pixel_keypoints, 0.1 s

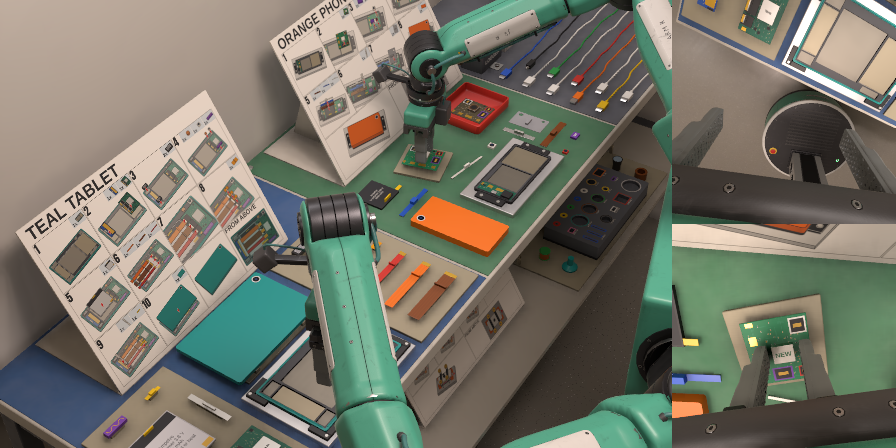R 165 -137 2093, 4 75 66, 36 -63 69, 29. L 6 157 1472, 4 75 66, 34 -63 70, 110. Base. Camera 1318, -4 -75 -66

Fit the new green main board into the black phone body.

R588311500585394505589384495 L500578500519626500487730500 B500500500
